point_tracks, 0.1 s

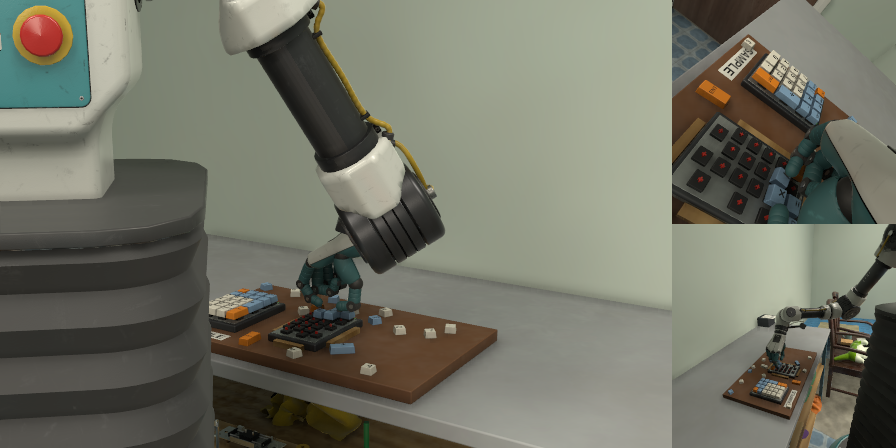R -9 135 1353, 0 97 23, -82 -13 55, 15, tips 17 26 106, 18 68 107, 6 43 74, -10 41 66, -21 39 59. Base. Camera 485, -1 -97 -22
0: (329.1, 234.7, 1.326)
1: (338.8, 312.2, 1.343)
2: (320.2, 308.1, 1.362)
3: (0.017, 0.026, 0.106)
4: (0.018, 0.068, 0.107)
5: (0.006, 0.043, 0.074)
6: (-0.010, 0.041, 0.066)
7: (-0.021, 0.039, 0.059)
base: (0.000, 0.000, 0.000)

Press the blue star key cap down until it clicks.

0: (329.2, 234.3, 1.325)
1: (338.9, 311.8, 1.343)
2: (320.4, 307.7, 1.362)
7: (-0.022, 0.039, 0.059)
